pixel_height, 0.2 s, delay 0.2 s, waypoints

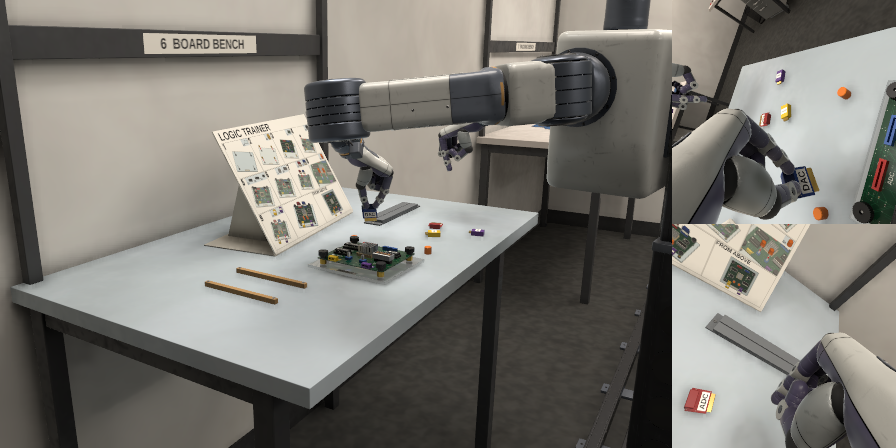R 292 287 1580, -7 100 -3, -82 -4 58, 0, tips 21 45 80, 17 48 124, 6 44 74, -10 40 66, -23 39 60. L 79 328 1359, -8 97 25, -95 1 -32, 2, tips 14 -33 125, 16 -56 126, 6 -45 62, -10 -43 56, -22 -42 51. Base. Camera 433, 0 27 96, 100 0 0

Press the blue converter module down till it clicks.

R425175135497486510500t500500500i500500500m500500501r500500501l500500500 L373204105516533503498t502489497i501510496m500500501r500500500l500500500 B500500500
